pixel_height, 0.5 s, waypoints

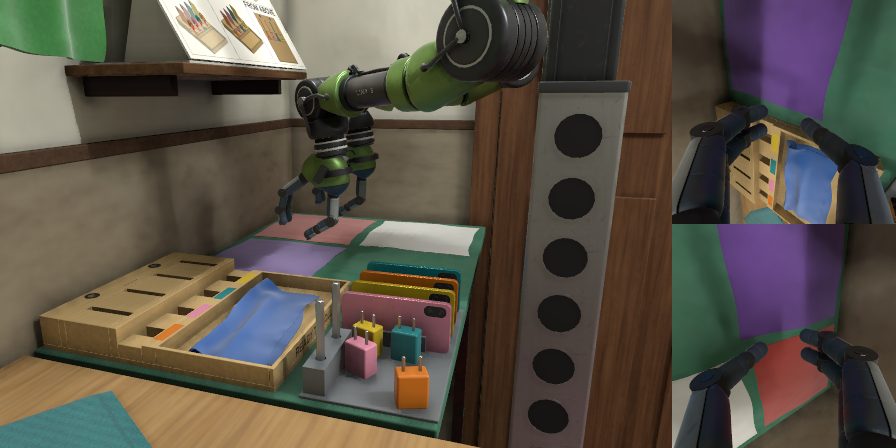R -11 240 1128, -47 87 16, -82 -50 28, 35, tips 0 -27 146, 12 26 147, -12 26 147. L -72 241 944, -48 86 16, 82 50 -27, 36, tips 0 27 146, 12 -26 147, -12 -26 147. Base. Camera 350, 0 25 97, 100 1 0

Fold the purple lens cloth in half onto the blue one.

R331214082500500500501t500500500i500500500m500500500 L297238081500500500499t500499500i500500500m500500500 B500500500
